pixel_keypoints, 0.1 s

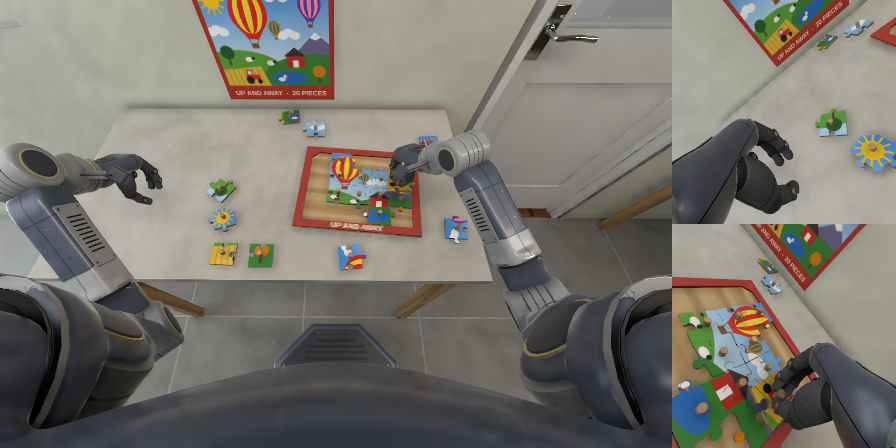R 168 -116 693, 1 46 89, -37 -82 43, 5, tips 15 36 124, 24 56 125, 6 56 125, -10 41 61, -21 40 55. L -425 -73 603, 0 47 88, 0 88 -47, 26, tips 15 -26 124, 24 -68 125, 6 -67 125, -10 -40 66, -21 -40 59. Base. Head 0 62. Camera 635, 0 -47 -88

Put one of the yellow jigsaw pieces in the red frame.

R561389491554440496549435490t500503499i500499500m500498499r500500500l500500500 L276396500312466497319437503t500500500i500500500m500500500r500500500l500500500 B500500500
